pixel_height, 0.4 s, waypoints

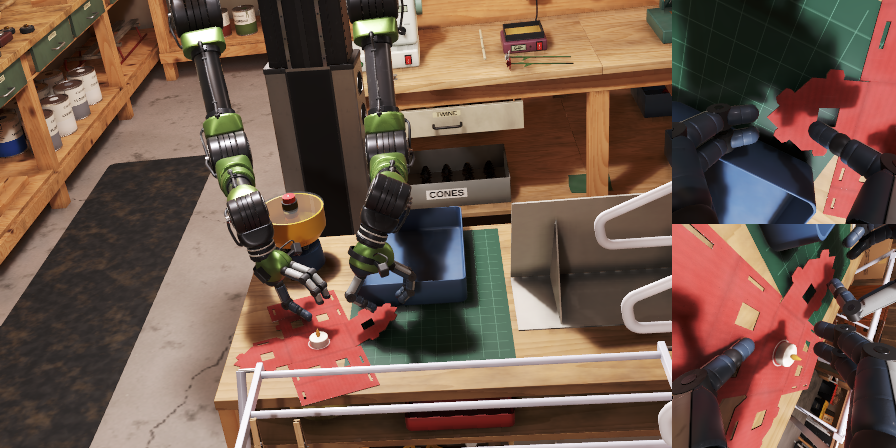R -186 1030 1546, 64 62 -45, 50 -79 -36, 60, tips 0 -39 145, 12 38 147, -12 38 147. L -31 1032 1514, 19 98 -10, -96 16 -24, 44, tips 0 31 129, 12 -30 131, -12 -30 131. Base. Camera 1078, -6 48 88, 99 13 0

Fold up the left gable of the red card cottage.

R312306043500500500499t500500501i500500500m500500500 L388312031473506530499t500500500i500500500m500500500 B500500500
